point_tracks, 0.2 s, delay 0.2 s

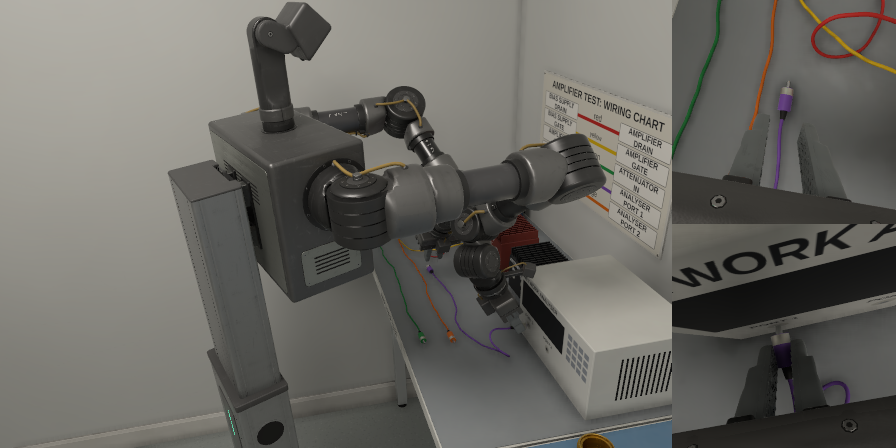R 409 226 1194, 55 71 43, 13 44 -89, 14. L 269 86 1462, 0 58 81, 98 -18 13, 26. Base. Camera 836, -11 -89 -45
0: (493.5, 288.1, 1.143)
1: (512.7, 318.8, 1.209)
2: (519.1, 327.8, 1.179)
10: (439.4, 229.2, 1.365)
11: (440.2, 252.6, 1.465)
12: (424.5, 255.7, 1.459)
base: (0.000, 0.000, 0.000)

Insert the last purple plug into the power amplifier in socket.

0: (498.8, 287.6, 1.142)
1: (519.2, 320.2, 1.202)
2: (523.0, 325.6, 1.185)
